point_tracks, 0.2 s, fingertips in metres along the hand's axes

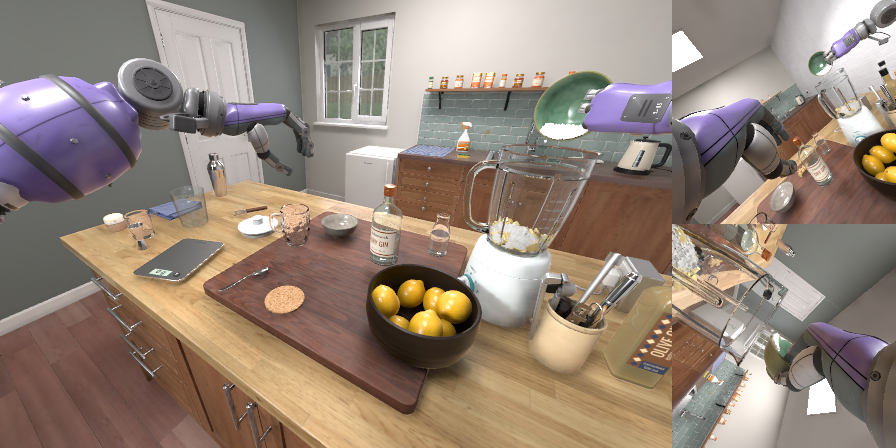R 460 -184 442, 56 -34 76, -83 -26 49, 0, tips 17 39 124, 20 54 126, 4 52 125, -12 56 122. L -72 -118 474, 47 61 64, -69 71 -16, 34, tips 15 -22 124, 21 -71 125, 4 -71 125, -12 -72 122. Head 2 26. Camera 479, 0 -90 -44
0: (625.5, 117.4, 0.351)
1: (613.3, 115.3, 0.437)
2: (597.6, 114.6, 0.447)
3 thumb: (0.017, 0.039, 0.124)
4 index: (0.020, 0.054, 0.126)
5 middle: (0.004, 0.052, 0.125)
6 ring: (-0.012, 0.056, 0.122)
10: (250.8, 98.3, 0.397)
11: (284.9, 168.2, 0.470)
12: (305.9, 148.7, 0.478)
13 thumb: (0.015, -0.022, 0.124)
14 index: (0.021, -0.071, 0.125)
15 middle: (0.004, -0.071, 0.125)
16 ring: (-0.012, -0.072, 0.122)
head: (0.035, 0.455)

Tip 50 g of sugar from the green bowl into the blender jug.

0: (624.8, 119.1, 0.351)
1: (613.8, 114.3, 0.435)
2: (597.9, 113.8, 0.445)
3 thumb: (0.020, 0.074, 0.106)
4 index: (0.020, 0.032, 0.115)
5 middle: (0.005, 0.043, 0.120)
6 ring: (-0.012, 0.052, 0.120)
10: (250.6, 98.1, 0.397)
11: (284.6, 168.1, 0.469)
12: (305.7, 148.5, 0.478)
13 thumb: (0.015, -0.023, 0.124)
16 ring: (-0.012, -0.071, 0.122)
head: (0.033, 0.455)
